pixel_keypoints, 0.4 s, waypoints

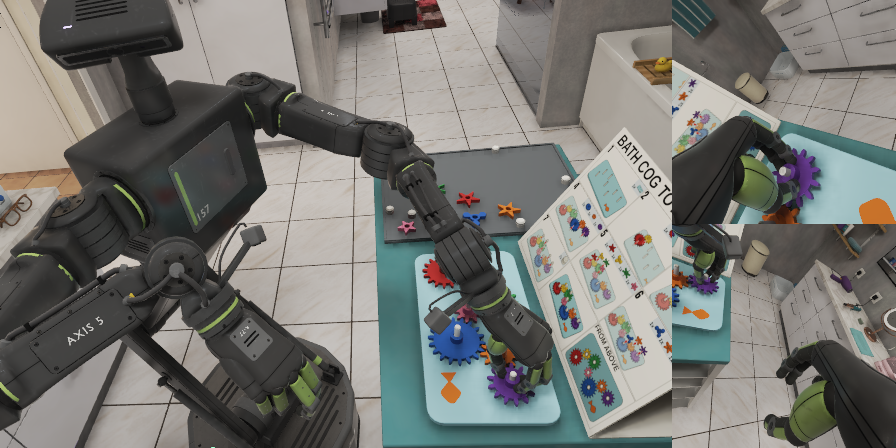R -63 217 623, 12 75 65, 81 30 -50, 45, tips 15 17 124, 24 76 125, 7 77 125, -10 40 66, -22 39 59. L 273 236 739, 12 76 64, -76 -34 55, 14, tips 15 -30 124, 24 -59 126, 6 -59 125, -10 -41 60, -21 -40 55. Base. Camera 738, -12 -76 -64

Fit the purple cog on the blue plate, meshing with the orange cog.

R431665500431730502471767498t500499499i500500500m500501500r500500500l500500500 L683663512668727505680738516t500495499i499504499m500502499r500500500l500500500 B500500500
